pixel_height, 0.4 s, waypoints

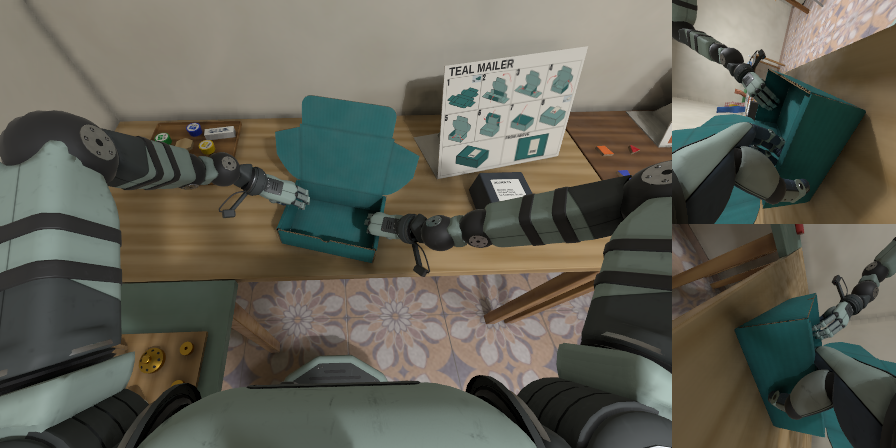R 109 617 364, 1 88 48, -97 -10 22, 4, tips 11 30 103, 18 47 105, 3 48 105, -11 49 102. L -113 584 425, 18 92 34, -97 10 23, 41, tips 13 -13 105, 17 -64 105, 3 -69 105, -11 -65 103. Base. Head -1 58. Camera 643, 0 85 53, 100 0 0

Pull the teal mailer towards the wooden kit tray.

R377229031493500502496t504516494i499490496m501494497r500497499 L293209033504501498486t500493500i500508500m500508500r500510500 B500500501 E500500
